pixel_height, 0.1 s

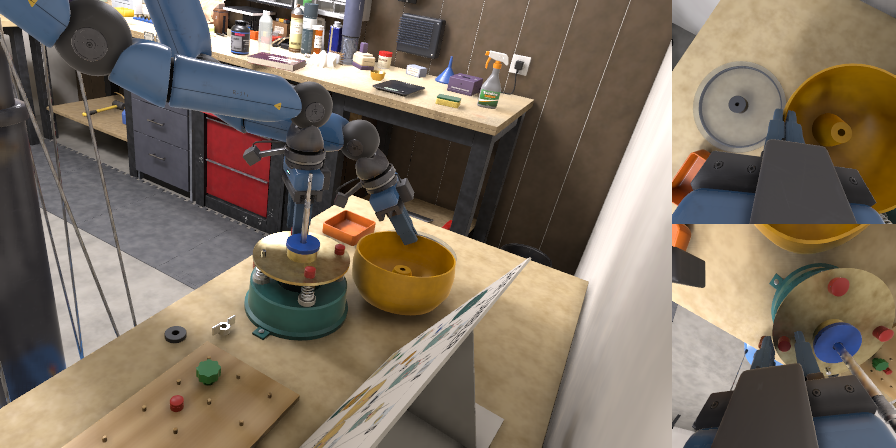R -15 443 812, 0 100 0, 30 0 -95, 31. L 209 480 893, 58 82 -5, -20 8 -98, 6. Camera 572, 6 47 88, 99 -12 0

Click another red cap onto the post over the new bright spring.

R296225130500500500506 L408234093499500500494
